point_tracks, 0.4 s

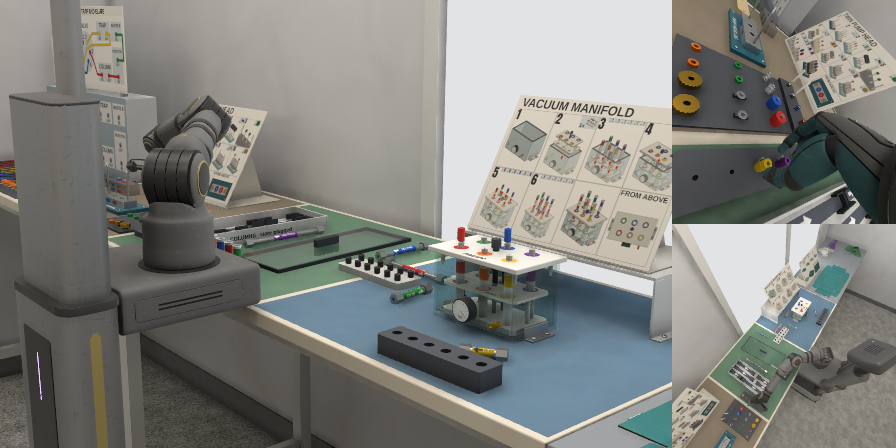R -415 -39 2300, 0 97 23, 12 -23 97, 13, tips 13 21 104, 13 58 105, 6 36 62. Base. Camera 553, 0 -97 -23
0: (168.3, 160.7, 2.272)
1: (168.5, 209.1, 2.284)
2: (172.3, 206.3, 2.316)
3: (0.013, 0.021, 0.104)
4: (0.013, 0.058, 0.105)
5: (0.006, 0.036, 0.062)
base: (0.000, 0.000, 0.000)

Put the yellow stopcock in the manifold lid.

0: (168.3, 169.9, 2.276)
1: (168.6, 218.2, 2.288)
2: (172.4, 215.3, 2.320)
4: (0.013, 0.057, 0.105)
